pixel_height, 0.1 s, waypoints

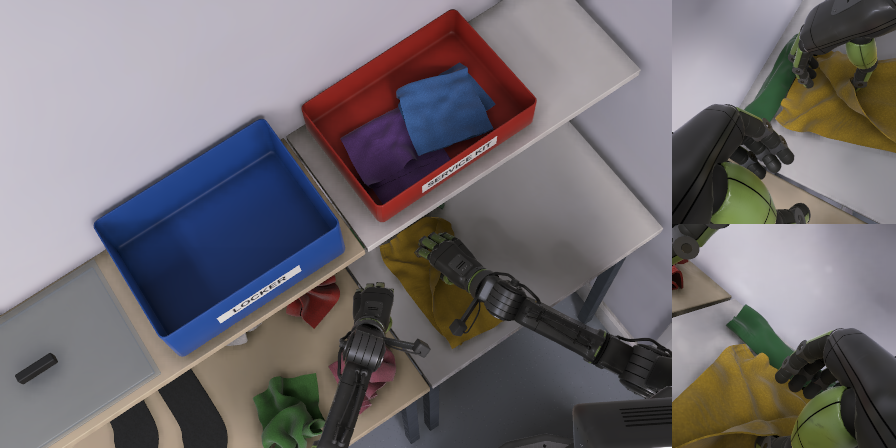R 18 1896 662, -32 88 34, -61 -47 64, 47, tips 15 16 125, 21 78 126, 4 78 125, -12 78 122, -27 80 110. L -81 1841 537, 1 99 10, -12 10 -99, 37, tips 15 -21 124, 21 -72 125, 4 -73 125, -13 -73 122, -28 -75 109. Base. Camera 1932, -9 92 37, 100 10 0

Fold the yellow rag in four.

R433258037500502500499t500500499i500500499m500500500r500500500l500500500 L384313090500500500499t500500500i500500500m500500500r500500500l500499500 B500500500
